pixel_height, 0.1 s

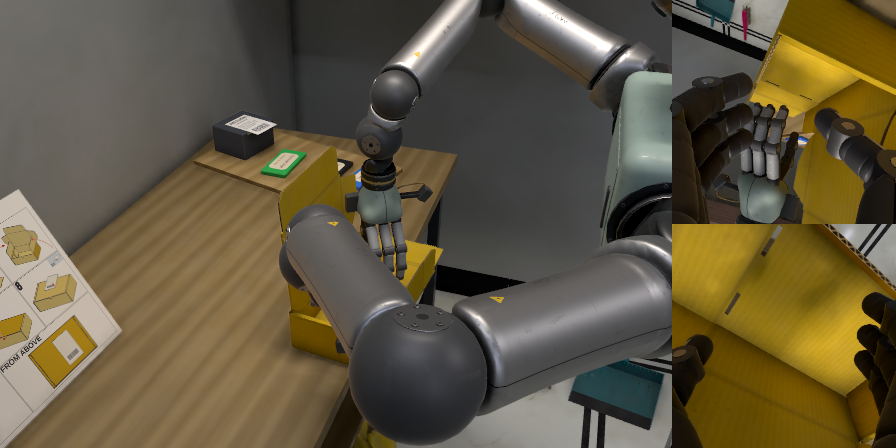R 62 697 995, 0 100 0, 26 0 -96, 105, tips 0 -62 145, 23 61 147, 0 61 147, -23 61 147. L 26 649 800, 28 76 59, -96 22 17, 44, tips 0 32 145, 23 -30 146, 0 -30 146, -23 -30 146. Base. Camera 799, -1 54 84, 100 2 0

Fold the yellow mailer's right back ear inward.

R377251101498495502499t500501500i500499499m500499500r500499500 L359300147494496501501t500500500i500500500m500500500r500500500 B500500500
